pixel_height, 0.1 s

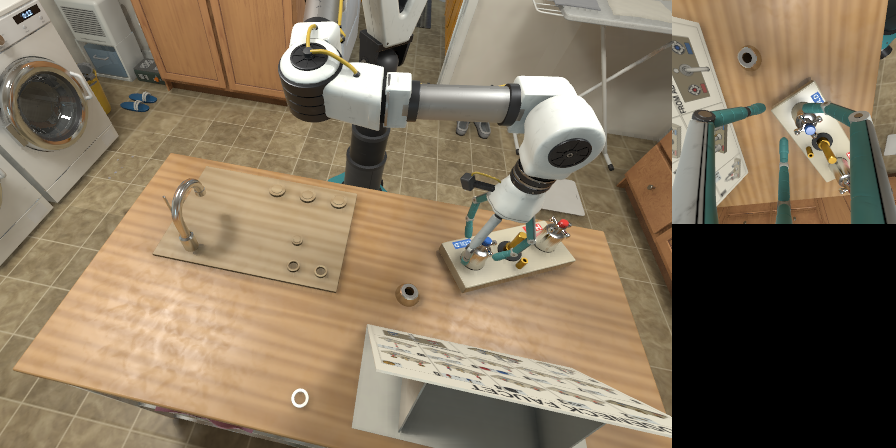R 316 565 355, 0 100 0, 76 0 65, 64, tips 0 -39 199, 33 19 199, -34 19 200. Base. Camera 698, 4 81 59, 100 -5 0

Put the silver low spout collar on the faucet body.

R443265108500500500501t500500500i500500500m500500500 B500500500
